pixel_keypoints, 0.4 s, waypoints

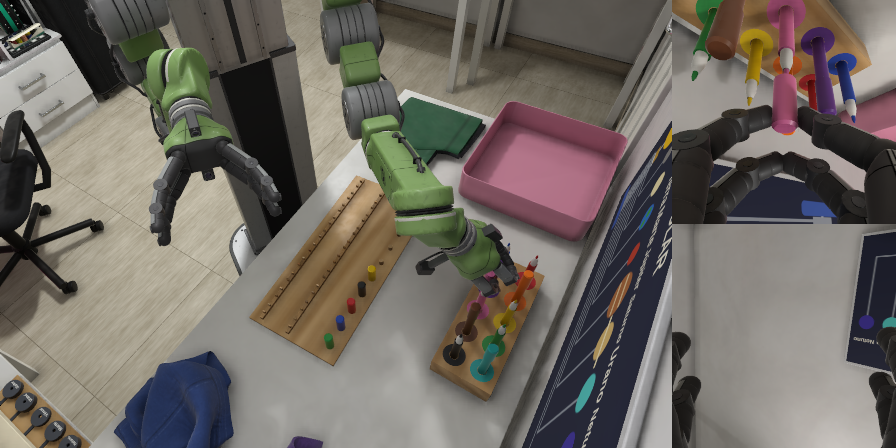R -152 -12 587, 34 85 -41, 93 -26 24, 126, tips 18 -74 147, 18 74 147, -18 74 147, -18 -74 147. L 279 80 771, 64 39 66, -14 -79 60, 11, tips 18 14 146, 18 -13 146, -18 -6 143, -18 5 143. Base. Camera 1634, -7 -60 -80

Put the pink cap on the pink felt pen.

R362378500r500500500 L627542529656571521661586530t500499500i500502500m500501500r500499500 B500500500
